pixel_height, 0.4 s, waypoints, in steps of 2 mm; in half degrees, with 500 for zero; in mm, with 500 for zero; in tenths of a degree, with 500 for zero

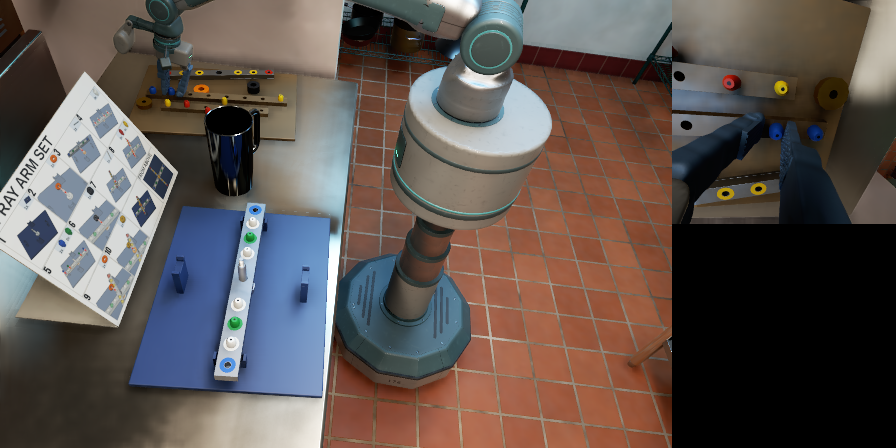R -382 847 1163, -15 99 2, -98 -15 14, 26. Base. Camera 1777, 7 76 64, 100 -10 0

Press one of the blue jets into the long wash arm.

R167088465500500500487
